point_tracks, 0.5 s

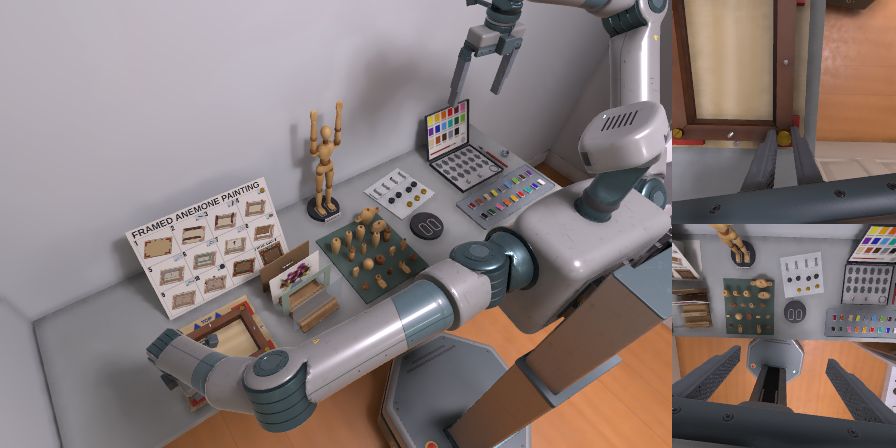R 344 -320 992, -4 65 76, 88 -33 34, 128. L -363 432 1041, -5 65 76, 70 56 -44, 21. Base. Camera 1132, 5 -65 -76
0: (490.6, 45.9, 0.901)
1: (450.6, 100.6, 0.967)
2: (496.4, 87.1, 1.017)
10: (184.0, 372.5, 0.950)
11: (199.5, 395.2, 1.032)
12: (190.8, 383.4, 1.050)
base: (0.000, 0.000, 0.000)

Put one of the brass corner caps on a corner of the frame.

0: (490.7, 45.9, 0.901)
1: (450.7, 100.6, 0.967)
2: (496.5, 87.1, 1.017)
10: (184.6, 372.3, 0.950)
11: (201.0, 396.5, 1.030)
12: (190.2, 381.9, 1.053)
